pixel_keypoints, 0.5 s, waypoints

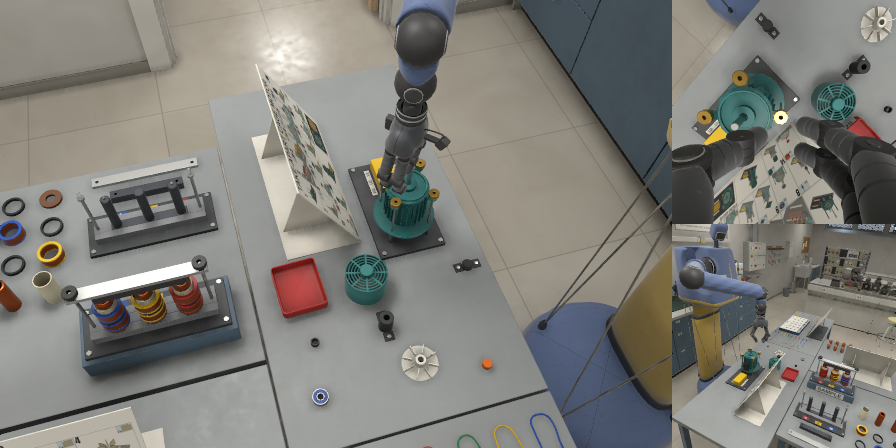R 141 -105 1359, -1 57 82, -54 69 -49, 28, tips 0 -29 177, 15 22 178, -15 22 178. Base. Camera 1357, 0 -56 -83

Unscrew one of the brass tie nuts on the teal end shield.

R554341563556392553544399565t500508499i500495499m500495499 B500500500
